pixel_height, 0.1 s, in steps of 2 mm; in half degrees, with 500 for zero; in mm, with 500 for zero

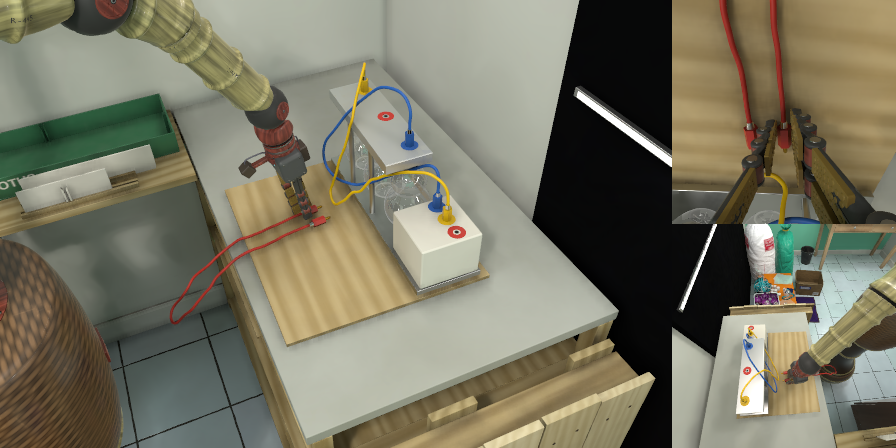R -121 900 1022, 16 98 8, -46 0 89, 16. Camera 1773, -4 68 73, 100 6 0

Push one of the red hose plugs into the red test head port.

R302207438500503501484
